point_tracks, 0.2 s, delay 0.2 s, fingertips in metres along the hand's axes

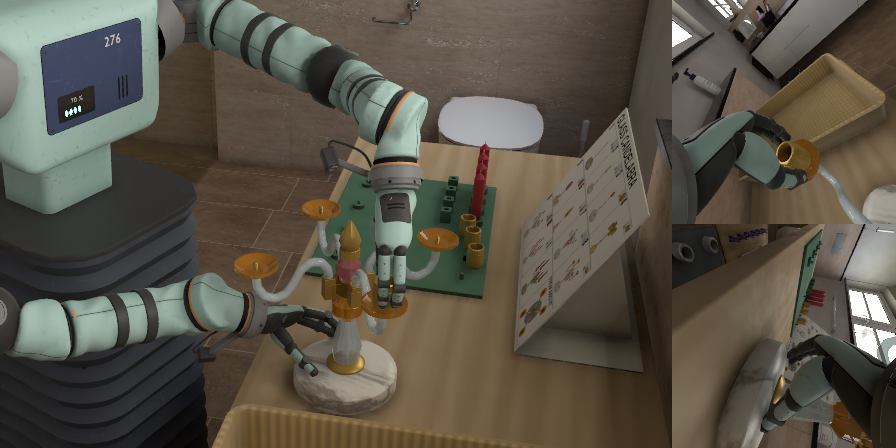R -19 190 1285, 73 68 1, 45 -48 75, 79, tips 2 -6 103, 13 88 104, 3 85 105. L 60 74 1062, -4 86 50, -10 -50 86, 44, tips 13 -11 104, 20 -68 106, 5 -68 106. Base. Camera 818, 2 -88 -48
0: (262.1, 297.1, 1.285)
1: (305.8, 374.2, 1.248)
2: (337.1, 333.7, 1.323)
3 thumb: (0.002, -0.006, 0.103)
4 index: (0.013, 0.088, 0.104)
5 middle: (0.003, 0.085, 0.105)
10: (391.2, 197.0, 1.002)
11: (380.5, 269.8, 1.089)
12: (388.4, 299.5, 1.035)
13 thumb: (0.013, -0.011, 0.104)
14 index: (0.020, -0.068, 0.106)
15 middle: (0.005, -0.068, 0.106)
base: (0.000, 0.000, 0.000)

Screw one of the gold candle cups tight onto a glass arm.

0: (262.5, 301.1, 1.286)
1: (305.8, 378.3, 1.250)
2: (336.9, 338.2, 1.324)
3 thumb: (0.013, -0.006, 0.105)
4 index: (0.018, 0.085, 0.105)
5 middle: (0.003, 0.084, 0.105)
10: (392.4, 198.1, 1.001)
11: (364.1, 276.8, 1.076)
12: (405.3, 294.1, 1.048)
13 thumb: (0.013, -0.015, 0.104)
14 index: (0.020, -0.065, 0.106)
15 middle: (0.005, -0.064, 0.106)
